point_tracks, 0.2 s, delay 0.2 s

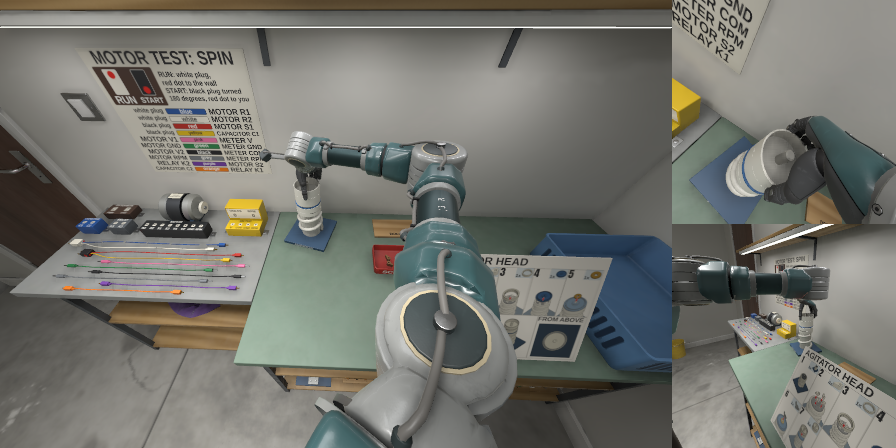R -102 -126 779, -1 70 72, 2 -72 70, 81, tips 14 1 125, 21 97 125, 4 97 125, -13 90 122, -27 92 108. Base. Head -55 45. Camera 695, 0 -71 -71
0: (302.2, 155.4, 0.693)
1: (303.8, 196.1, 0.744)
2: (307.2, 178.5, 0.815)
3: (0.014, 0.001, 0.125)
4: (0.021, 0.097, 0.125)
5: (0.004, 0.097, 0.125)
6: (-0.013, 0.090, 0.122)
7: (-0.027, 0.092, 0.108)
base: (0.000, 0.000, 0.000)
head: (-0.960, 0.787)

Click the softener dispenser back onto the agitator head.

0: (303.3, 159.0, 0.703)
1: (305.5, 197.7, 0.758)
2: (308.2, 182.8, 0.818)
3: (0.018, 0.057, 0.113)
4: (0.020, 0.063, 0.124)
5: (0.005, 0.080, 0.124)
6: (-0.012, 0.086, 0.122)
